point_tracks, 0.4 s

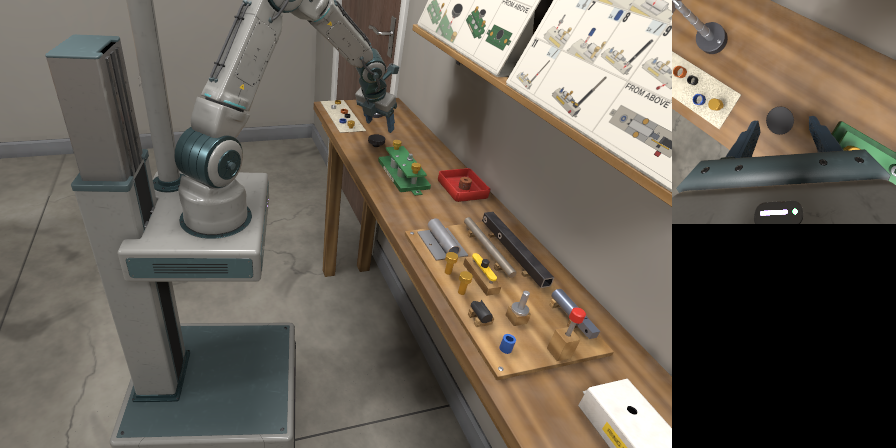R 133 -305 1461, 19 51 84, 78 44 -44, 70. Base. Camera 679, 6 -81 -58
0: (374.0, 93.3, 1.360)
1: (367.0, 117.2, 1.481)
2: (391.3, 127.5, 1.441)
base: (0.000, 0.000, 0.000)

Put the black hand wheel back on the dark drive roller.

0: (366.2, 107.7, 1.388)
1: (362.0, 125.4, 1.514)
2: (388.2, 133.8, 1.476)
